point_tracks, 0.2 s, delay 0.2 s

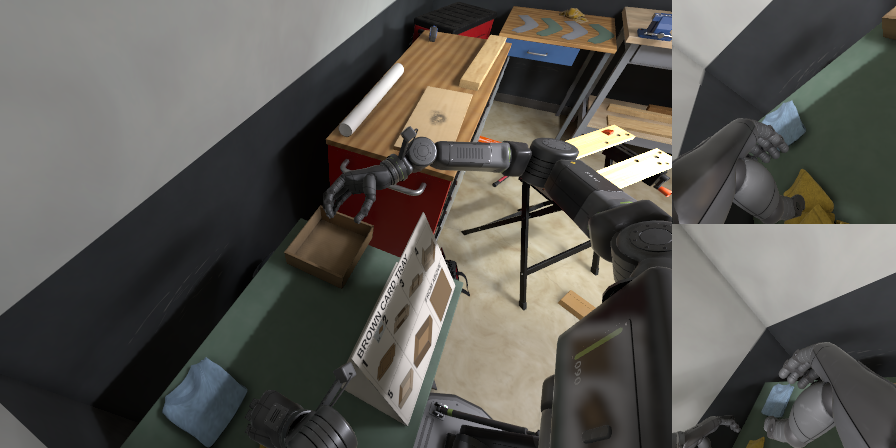R 17 -24 687, -37 87 -33, -92 -29 28, 51, tips 15 14 124, 21 80 125, 4 80 125, -13 80 121, -27 83 109. L -97 371 614, 3 65 76, 88 35 -33, 57, tips 15 -11 124, 21 -83 125, 4 -83 125, -12 -83 122, -27 -85 109. Base. Camera 1689, -2 -65 -76
0: (361.9, 166.3, 0.726)
1: (358.3, 216.5, 0.677)
2: (327.7, 207.4, 0.697)
3: (0.015, 0.014, 0.124)
4: (0.021, 0.080, 0.125)
5: (0.004, 0.080, 0.125)
6: (-0.013, 0.080, 0.121)
7: (-0.027, 0.083, 0.109)
10: (273.5, 403.1, 0.523)
11: (301.2, 428.0, 0.602)
12: (268.1, 406.2, 0.627)
13: (0.015, -0.011, 0.124)
14: (0.021, -0.083, 0.125)
15: (0.004, -0.083, 0.125)
16: (-0.012, -0.083, 0.122)
17: (-0.027, -0.085, 0.109)
base: (0.000, 0.000, 0.000)

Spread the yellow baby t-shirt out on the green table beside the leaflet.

0: (362.5, 166.2, 0.726)
1: (358.9, 216.4, 0.677)
2: (328.1, 207.2, 0.696)
4: (0.021, 0.079, 0.125)
5: (0.004, 0.079, 0.125)
7: (-0.028, 0.082, 0.109)
10: (272.7, 403.4, 0.531)
11: (300.2, 431.7, 0.605)
12: (269.3, 407.2, 0.635)
14: (0.021, -0.082, 0.125)
16: (-0.012, -0.082, 0.122)
17: (-0.027, -0.084, 0.109)
